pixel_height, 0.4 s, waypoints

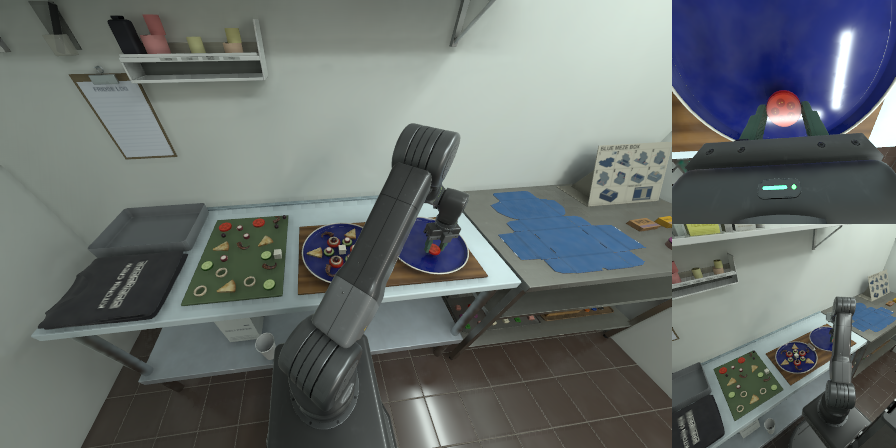R 384 659 588, 0 100 0, 99 0 12, 49. Base. Head -7 42. Camera 718, 0 67 74, 100 0 0

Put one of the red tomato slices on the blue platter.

R431252033500500500513 B500500500 E501500
